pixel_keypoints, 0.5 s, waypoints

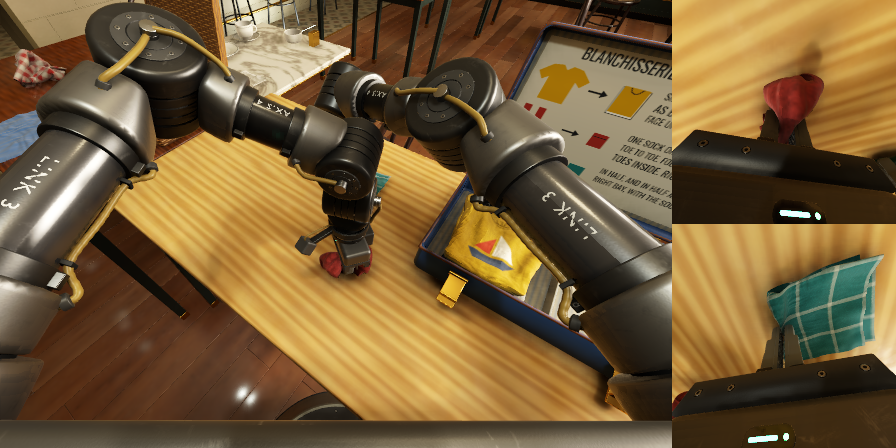R 33 -88 740, 0 61 79, 60 -63 49, 5. L 23 85 605, 0 62 79, -28 -75 59, 13. Base. Head 0 52. Camera 555, 0 -61 -79

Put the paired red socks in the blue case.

R521346412516416426519409422 L510473400506526415510543419 B500500500
